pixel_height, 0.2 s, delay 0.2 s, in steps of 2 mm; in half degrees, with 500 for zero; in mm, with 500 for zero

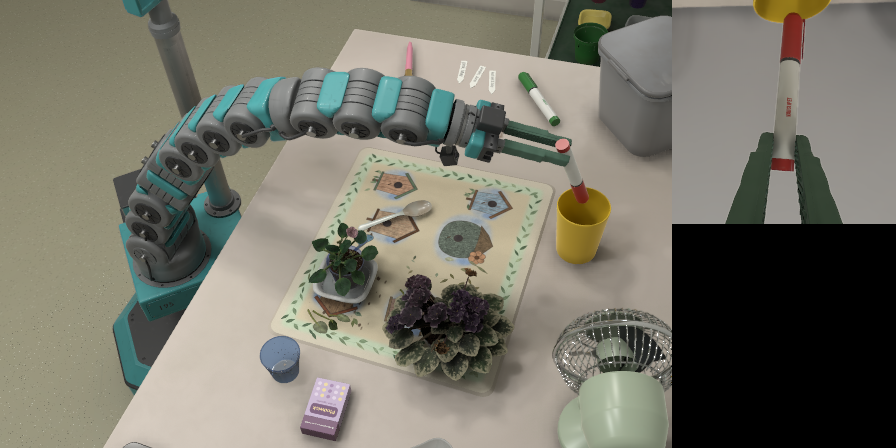R 236 884 854, 94 27 -20, 26 -20 95, 18. Camera 1894, -9 76 64, 99 11 0

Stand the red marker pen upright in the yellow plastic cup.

R563159495500501504490
